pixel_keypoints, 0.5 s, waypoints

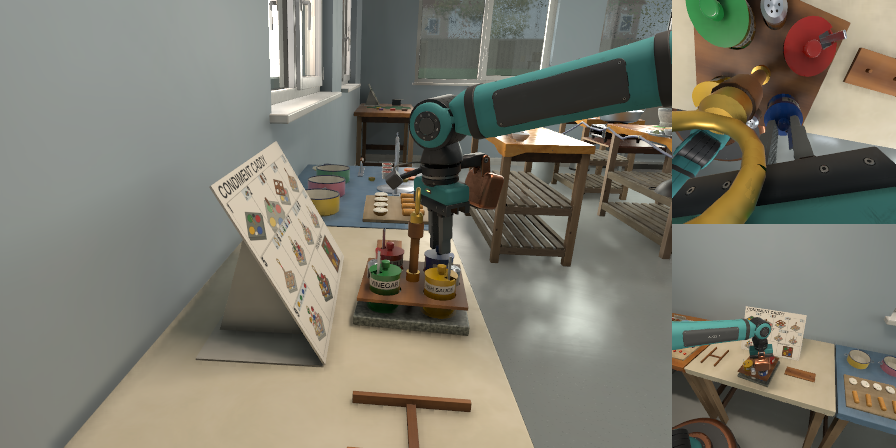R 193 38 866, 7 94 34, -35 -29 89, 19. Camera 408, 1 -95 -31

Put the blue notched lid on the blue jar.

R608350463617458447596445480
